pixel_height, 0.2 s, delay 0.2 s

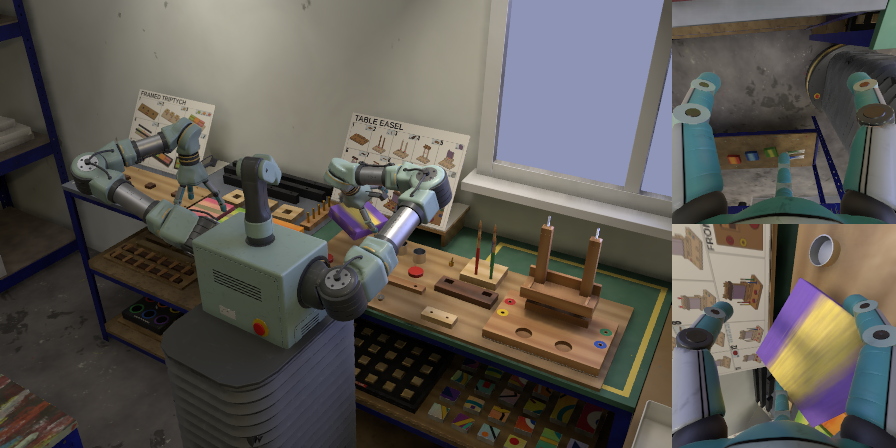R 69 962 1756, 33 75 56, -72 59 -36, 137, tips 0 -70 149, 70 36 146, -72 37 145. L -448 941 1746, 0 100 0, 99 0 -12, 142, tips 0 82 147, 71 -41 147, -71 -41 147. Base. Camera 1131, -1 50 86, 100 3 0

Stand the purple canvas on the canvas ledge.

R367206169500500500485t500500500i488498503m511499504 L196206190 B499515480
